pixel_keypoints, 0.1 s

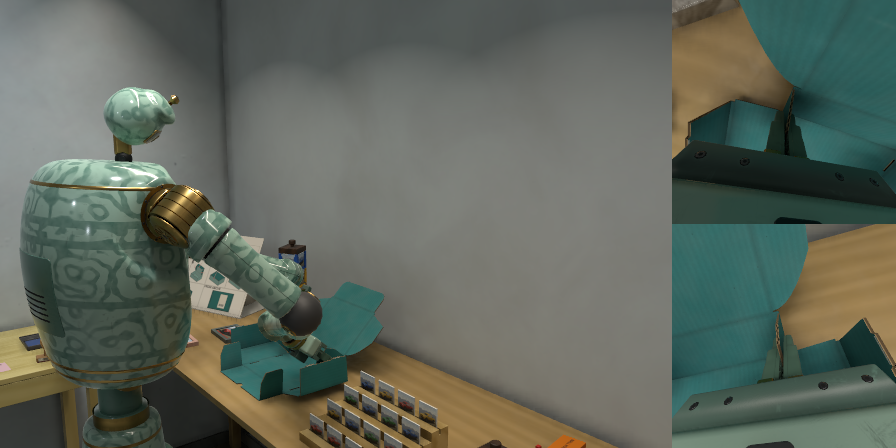R -16 371 1658, 65 58 48, 54 9 -84, 2. L -139 344 1838, 1 96 27, 65 20 -73, 2. Base. Camera 1459, -1 -99 -17

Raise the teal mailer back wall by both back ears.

R463672499491701503498708493 L452613502453669504451668500
